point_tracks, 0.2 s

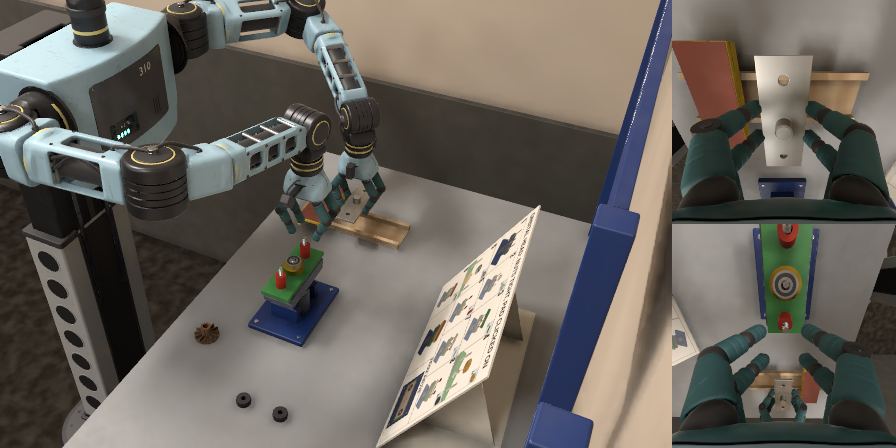R -53 3 1360, -1 78 63, -91 -26 32, 35, tips 19 -26 131, 19 26 131, -19 25 131, -19 -25 131. L 47 -51 1587, -1 78 63, 90 28 -33, 42, tips 19 29 130, 19 -29 131, -19 -29 131, -19 29 131. Base. Camera 1035, 1 -78 -63
0: (306.2, 173.4, 1.285)
1: (320.2, 228.5, 1.351)
2: (294.6, 220.9, 1.369)
3: (0.019, -0.026, 0.131)
4: (0.019, 0.026, 0.131)
5: (-0.019, 0.025, 0.131)
6: (-0.019, -0.025, 0.131)
10: (357.5, 155.7, 1.512)
11: (368.5, 204.2, 1.577)
12: (343.5, 196.8, 1.598)
13: (0.019, 0.029, 0.130)
14: (0.019, -0.029, 0.131)
15: (-0.019, -0.029, 0.131)
16: (-0.019, 0.029, 0.131)
base: (0.000, 0.000, 0.000)

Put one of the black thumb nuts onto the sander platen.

0: (299.2, 181.4, 1.230)
1: (315.7, 235.1, 1.304)
2: (286.0, 233.4, 1.307)
10: (350.5, 143.8, 1.450)
11: (359.0, 193.8, 1.518)
12: (339.3, 187.9, 1.533)
13: (0.019, 0.011, 0.125)
14: (0.019, -0.002, 0.121)
15: (-0.019, -0.001, 0.121)
16: (-0.019, 0.002, 0.121)
